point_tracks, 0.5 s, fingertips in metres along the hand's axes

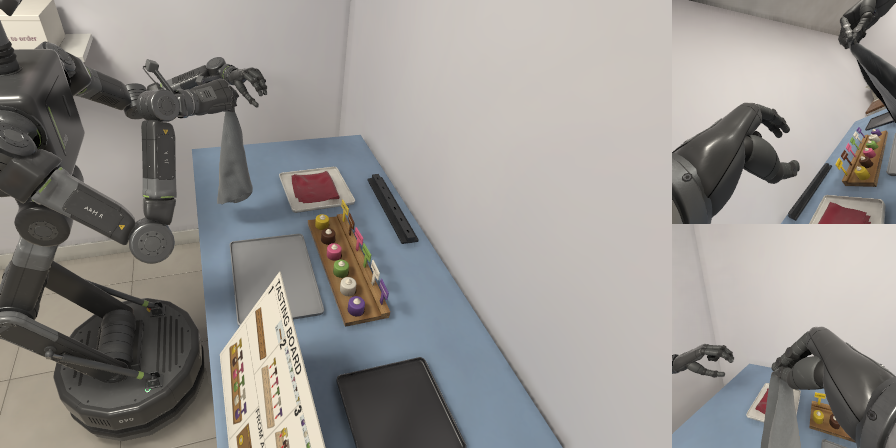R -287 -328 1140, 11 -3 99, 88 -45 -11, 0, tips 16 45 124, 25 48 125, 6 48 126, -10 43 56, -22 42 51. L -253 -413 1411, 60 80 -3, -47 38 80, 46, tips 15 -16 124, 24 -77 125, 6 -78 125, -10 -40 66, -21 -39 60. Base. Camera 1770, 7 -75 -66
0: (207.8, 85.8, 1.021)
1: (223.1, 100.9, 1.141)
2: (229.5, 97.2, 1.139)
3 thumb: (0.016, 0.045, 0.124)
4 index: (0.025, 0.048, 0.125)
5 middle: (0.006, 0.048, 0.126)
6 ring: (-0.010, 0.043, 0.056)
7 little: (-0.022, 0.042, 0.051)
10: (235.9, 67.8, 1.415)
11: (254.3, 102.8, 1.438)
12: (260.9, 90.4, 1.385)
13 thumb: (0.015, -0.016, 0.124)
14 index: (0.024, -0.077, 0.125)
15 middle: (0.006, -0.078, 0.125)
16 ring: (-0.010, -0.040, 0.066)
17 little: (-0.021, -0.039, 0.060)
base: (0.000, 0.000, 0.000)

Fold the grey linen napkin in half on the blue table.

0: (207.8, 85.8, 1.021)
1: (223.0, 100.9, 1.141)
2: (229.6, 97.1, 1.139)
3 thumb: (0.020, 0.078, 0.105)
4 index: (0.018, 0.031, 0.117)
5 middle: (0.004, 0.031, 0.114)
10: (235.9, 67.7, 1.415)
11: (254.3, 102.8, 1.438)
12: (260.8, 90.4, 1.385)
14 index: (0.023, -0.078, 0.125)
15 middle: (0.006, -0.078, 0.126)
16 ring: (-0.010, -0.040, 0.065)
